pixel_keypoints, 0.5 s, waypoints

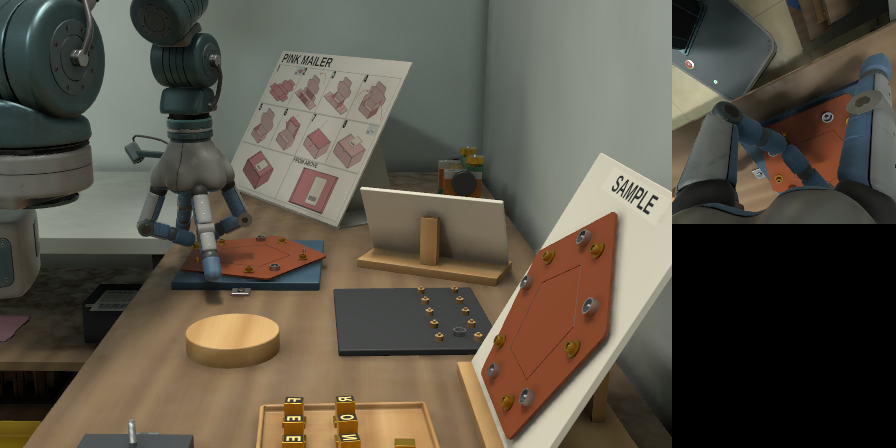R -190 42 1137, 1 97 26, 95 -9 31, 1, tips 0 -10 127, 119 0 143, 0 10 127, -120 0 142. Base. Camera 358, 0 -97 -26

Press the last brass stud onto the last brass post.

R357423501355552502368550501t500500500i500500500m500499500r500500500 B500500500
